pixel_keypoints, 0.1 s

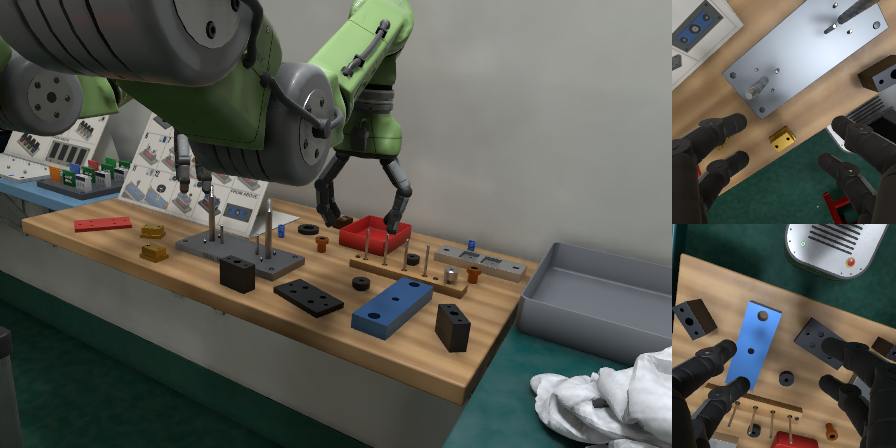R 35 -10 735, -7 95 32, -98 -13 16, 71, tips 18 -47 147, 18 39 147, -18 39 147, -18 -39 147. L -261 -82 940, -7 94 32, 35 32 -88, 71, tips 18 47 147, 18 -39 147, -18 -39 147, -18 39 147. Base. Camera 388, 7 -95 -32

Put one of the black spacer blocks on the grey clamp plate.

R554376493571506500519499488t500509500i500489500m500489500r500511500 L366329490367438496367424483t500491500i500511500m500511500r500489500 B500500500
